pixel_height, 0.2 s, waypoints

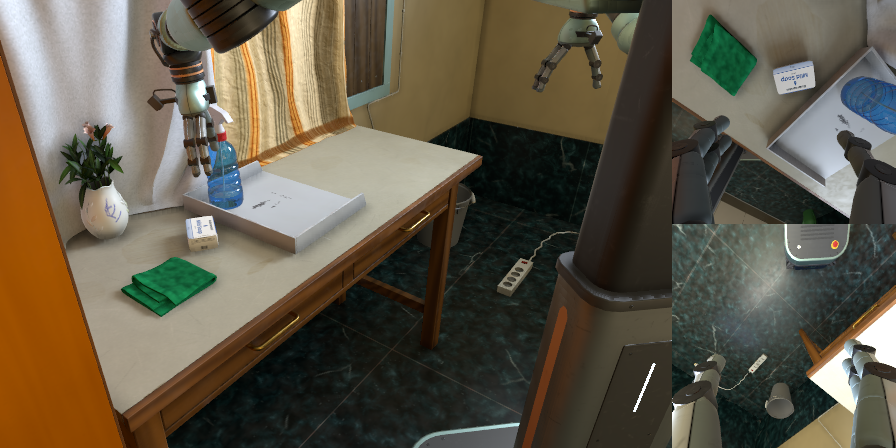R 553 314 1228, 0 100 0, -99 0 -13, 126, tips 0 -75 146, 12 74 147, -12 74 147. L -252 385 946, 12 99 -3, -4 3 100, 118, tips 0 68 146, 12 -67 146, -12 -67 146. Camera 588, 0 50 87, 100 0 0

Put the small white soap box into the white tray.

R567083273500500500500 L196160190502478502499t500500500i500500500m500500500
